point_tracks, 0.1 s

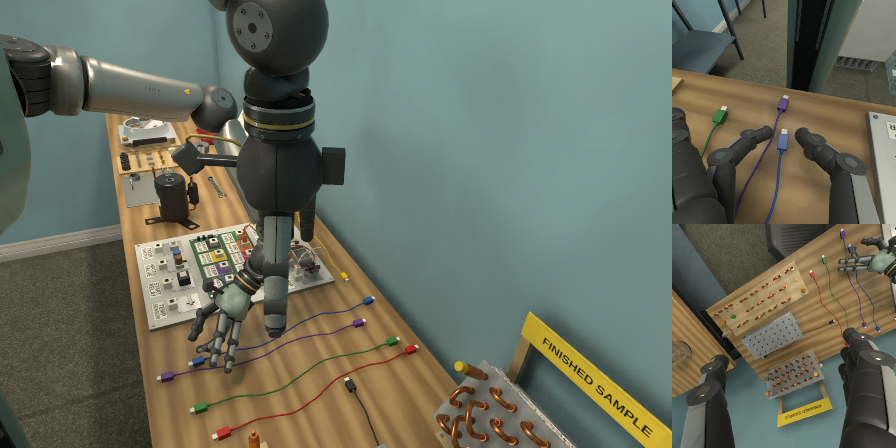R -55 45 463, -5 85 53, -2 -53 85, 126, tips 0 -75 145, 23 74 147, 0 74 147, -23 74 147. L -297 253 973, -63 77 -9, -59 -40 71, 25, tips 0 22 145, 23 -103 129, 0 -20 146, -23 -101 130. Base. Camera 807, 5 -85 -53
0: (279.8, 159.1, 0.400)
1: (275.1, 316.3, 0.401)
2: (286.6, 228.3, 0.525)
3: (0.000, -0.075, 0.145)
4: (0.023, 0.074, 0.147)
5: (0.000, 0.074, 0.147)
6: (-0.023, 0.074, 0.147)
10: (234.1, 296.0, 0.984)
11: (194.3, 333.5, 0.989)
12: (201.9, 345.4, 0.957)
13: (0.000, 0.022, 0.145)
14: (0.023, -0.103, 0.129)
15: (0.000, -0.020, 0.146)
16: (-0.023, -0.101, 0.130)
base: (0.000, 0.000, 0.000)

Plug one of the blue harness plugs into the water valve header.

0: (279.9, 159.1, 0.400)
1: (275.0, 316.3, 0.401)
2: (286.6, 228.2, 0.525)
10: (235.0, 298.4, 0.987)
11: (195.2, 335.5, 0.992)
12: (202.7, 347.6, 0.960)
14: (0.023, -0.103, 0.128)
15: (0.000, -0.020, 0.147)
16: (-0.023, -0.103, 0.129)
